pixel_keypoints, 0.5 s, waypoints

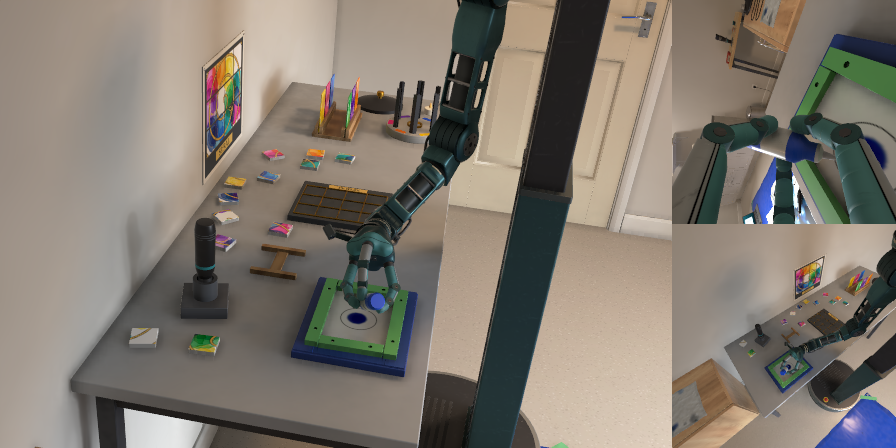R 51 139 1477, -16 78 -60, 15 62 77, 28, tips 0 -16 152, 14 8 152, -29 17 154. Base. Camera 916, 8 -88 -48

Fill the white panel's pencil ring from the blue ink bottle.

R545531500540601503535614496t500503499i498499499m507496499 B500500500
